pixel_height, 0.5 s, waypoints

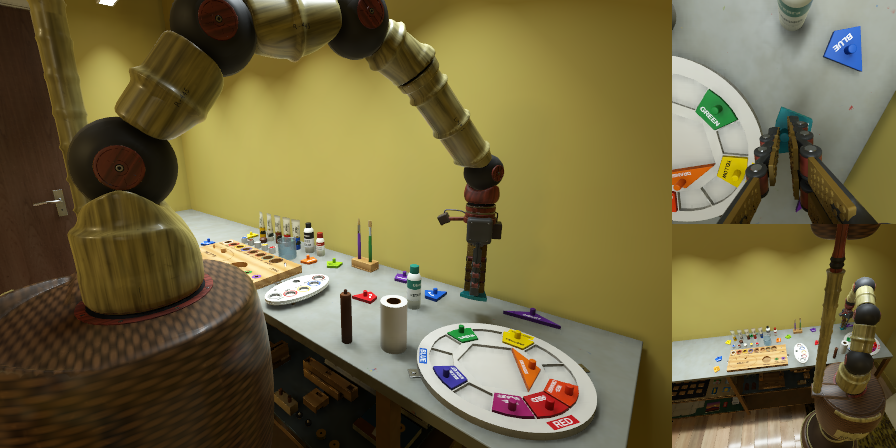R 327 356 743, 0 100 0, 37 0 93, 9. Base. Camera 446, -1 25 97, 100 3 0

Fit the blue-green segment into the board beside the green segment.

R458297091499611501491
